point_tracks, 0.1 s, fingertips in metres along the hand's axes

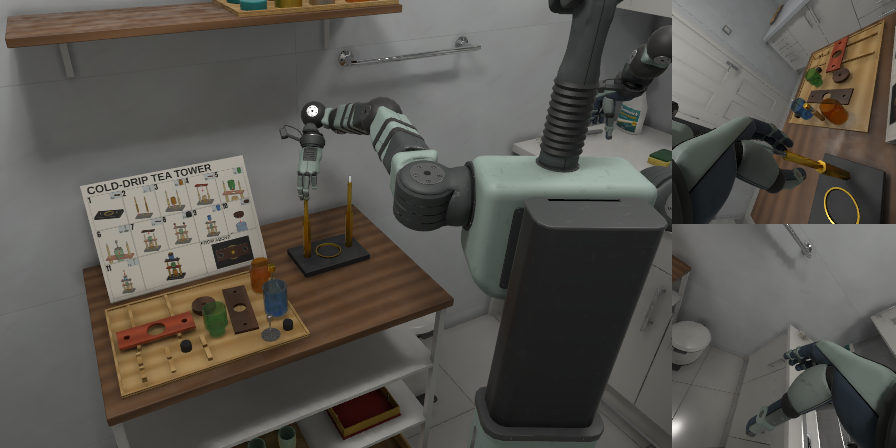R 610 -224 1243, 0 86 52, 1 -52 86, 81, tips 13 -10 103, 18 89 104, 3 90 105, -11 90 102. L -79 -83 1400, -2 86 51, 8 -50 86, 30, tips 12 -18 104, 20 -60 105, 5 -61 105, -8 -33 56. Base. Camera 879, 0 -85 -52
0: (613.1, 74.3, 1.181)
1: (608.2, 134.4, 1.200)
2: (590.4, 118.5, 1.286)
3 thumb: (0.013, -0.010, 0.103)
4 index: (0.018, 0.089, 0.104)
5 middle: (0.003, 0.090, 0.105)
6 ring: (-0.011, 0.090, 0.102)
10: (304.0, 148.3, 1.339)
11: (305.8, 187.0, 1.421)
12: (303.3, 195.7, 1.379)
13 thumb: (0.012, -0.018, 0.104)
14 index: (0.020, -0.060, 0.105)
15 middle: (0.005, -0.061, 0.105)
16 ring: (-0.008, -0.033, 0.056)
base: (0.000, 0.000, 0.000)

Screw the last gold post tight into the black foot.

0: (613.1, 74.4, 1.181)
1: (608.2, 134.4, 1.200)
2: (590.4, 118.5, 1.286)
10: (303.7, 148.7, 1.338)
11: (305.7, 187.4, 1.420)
12: (303.1, 196.1, 1.378)
15 middle: (0.006, -0.061, 0.105)
